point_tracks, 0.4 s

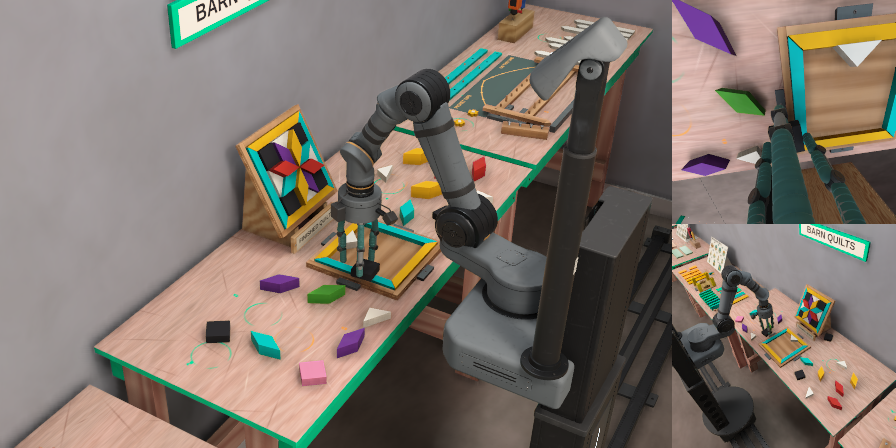R 53 90 2199, -1 84 55, -7 -55 83, 62. Base. Camera 1377, 0 -83 -55
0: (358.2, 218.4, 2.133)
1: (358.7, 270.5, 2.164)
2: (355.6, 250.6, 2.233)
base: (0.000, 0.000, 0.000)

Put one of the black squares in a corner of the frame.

0: (378.9, 212.1, 2.182)
1: (377.6, 262.3, 2.217)
2: (377.0, 244.2, 2.281)
